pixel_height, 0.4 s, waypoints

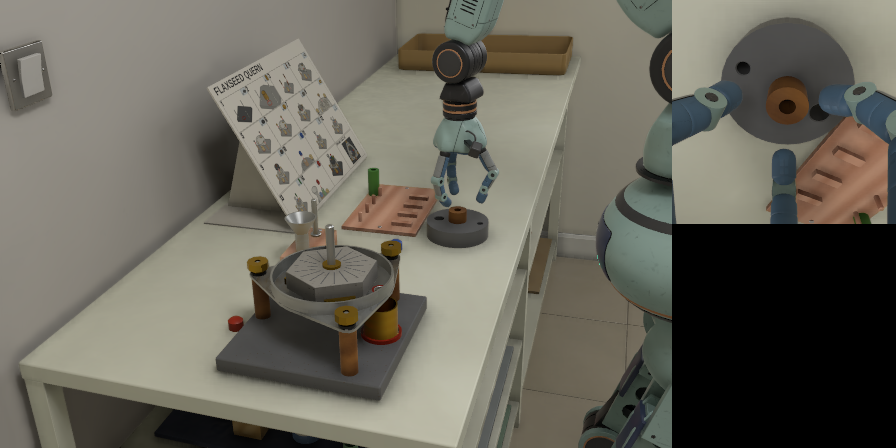R 203 561 1348, 2 100 -1, -93 2 36, 54, tips 0 -38 147, 29 17 147, -29 17 147. Base. Camera 647, -2 41 91, 100 5 0

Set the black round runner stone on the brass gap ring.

R459194084501500500488t500508498i493495498m508496498 B500500500
